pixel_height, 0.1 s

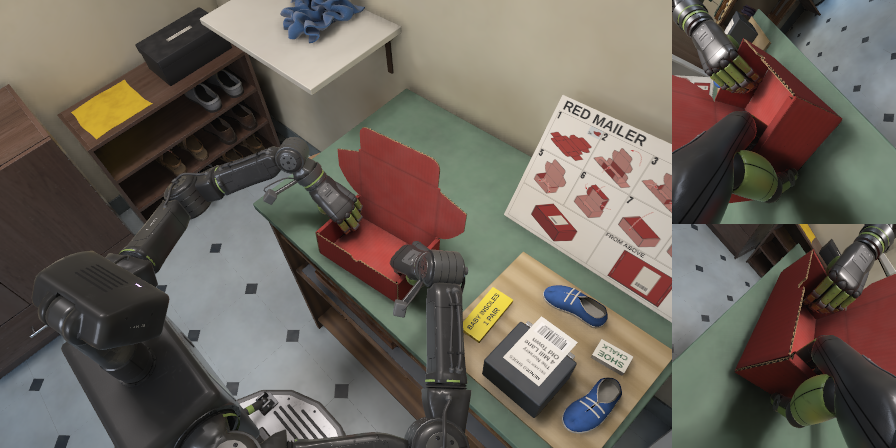R 3 996 574, 15 98 13, -66 0 75, 7, tips 16 37 123, 21 57 124, 4 60 125, -13 61 122, -28 63 110. L -151 995 742, 13 98 12, -66 0 75, 5, tips 16 -37 124, 20 -58 125, 4 -58 124, -12 -56 121, -27 -56 109. Base. Camera 1025, -14 79 60, 99 17 0

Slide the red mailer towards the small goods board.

R413279030500500500493t501509497i500497499m500499500r500498500l500499500 L343225030500500500495t500492497i500508497m500501500r500501499l500500500 B536463500
